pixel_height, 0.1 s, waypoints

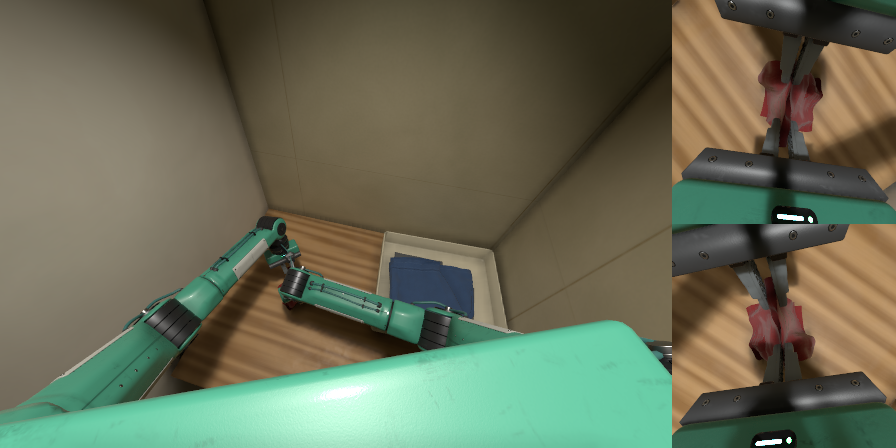R -126 825 354, -10 94 31, 89 -6 45, 4. L -162 824 421, 19 95 -26, -89 5 -45, 12. Base. Head -9 52. Camera 905, 0 79 62, 100 0 0

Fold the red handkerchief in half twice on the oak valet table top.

R300287107504494494499 L290269108505492491497 B500500500 E501501
